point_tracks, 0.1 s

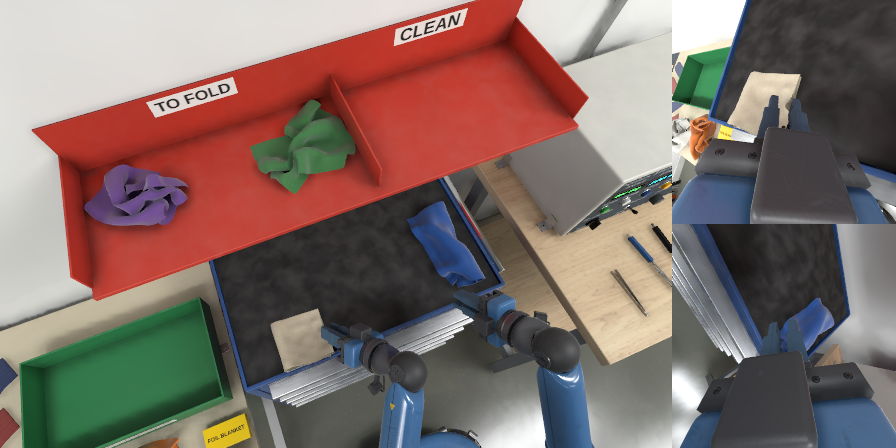R 276 167 887, -46 -23 86, -11 -95 -31, 13. L -13 249 933, -68 -15 72, 74 -10 67, 17. Base. Camera 991, -2 -44 -90
0: (505.4, 322.5, 0.784)
1: (460.5, 305.3, 0.892)
2: (460.3, 292.0, 0.882)
10: (367.4, 350.2, 0.846)
11: (335.2, 328.5, 0.945)
12: (323.4, 332.9, 0.920)
base: (0.000, 0.000, 0.000)

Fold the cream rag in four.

0: (505.3, 322.5, 0.784)
1: (460.4, 305.3, 0.892)
2: (460.2, 292.0, 0.882)
10: (373.8, 351.3, 0.834)
11: (340.5, 329.2, 0.932)
12: (328.7, 333.7, 0.908)
